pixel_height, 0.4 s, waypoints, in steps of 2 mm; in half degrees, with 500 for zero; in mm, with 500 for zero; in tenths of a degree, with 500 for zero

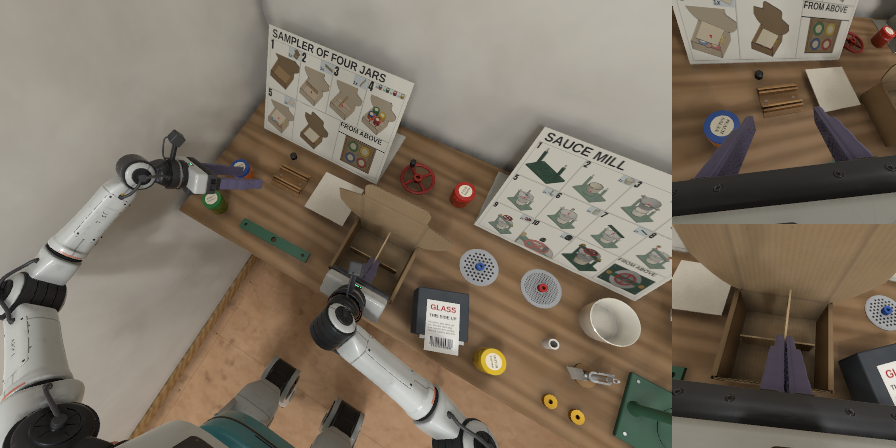R 42 743 152, 32 77 56, 87 0 -50, 2. L -283 720 388, 63 72 31, 71 -36 -61, 86. Base. Camera 1624, -6 94 33, 100 6 0

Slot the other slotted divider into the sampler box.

R372264441500500500498 L229157447521508538500 B500500500
